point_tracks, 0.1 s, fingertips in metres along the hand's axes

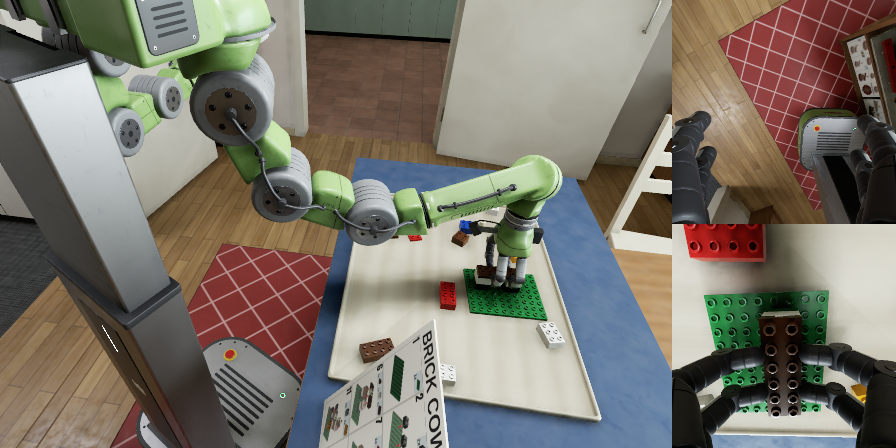R 360 112 905, -1 77 64, 13 -63 77, 26, tips 17 -23 129, 18 20 129, -18 20 129, -18 -22 129. L -358 -359 1315, -1 76 65, 81 39 -45, 126, tips 18 74 147, 18 -74 147, -18 -74 147, -18 74 147. Base. Camera 1580, 1 -76 -65
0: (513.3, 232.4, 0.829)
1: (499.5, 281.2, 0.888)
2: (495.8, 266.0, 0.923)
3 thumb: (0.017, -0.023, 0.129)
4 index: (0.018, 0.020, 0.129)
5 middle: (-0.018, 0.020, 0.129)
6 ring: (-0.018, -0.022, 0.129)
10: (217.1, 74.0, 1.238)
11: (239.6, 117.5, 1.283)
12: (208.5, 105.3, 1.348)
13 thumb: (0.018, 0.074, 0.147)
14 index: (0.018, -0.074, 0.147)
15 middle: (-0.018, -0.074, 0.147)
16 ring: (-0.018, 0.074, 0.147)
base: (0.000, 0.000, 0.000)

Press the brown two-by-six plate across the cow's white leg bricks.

0: (509.3, 239.1, 0.841)
1: (494.9, 284.4, 0.905)
2: (492.5, 273.9, 0.930)
3 thumb: (0.018, -0.005, 0.119)
4 index: (0.018, -0.006, 0.113)
5 middle: (-0.018, -0.006, 0.113)
6 ring: (-0.018, 0.006, 0.111)
10: (217.6, 74.0, 1.238)
11: (240.1, 117.5, 1.283)
12: (208.9, 105.3, 1.348)
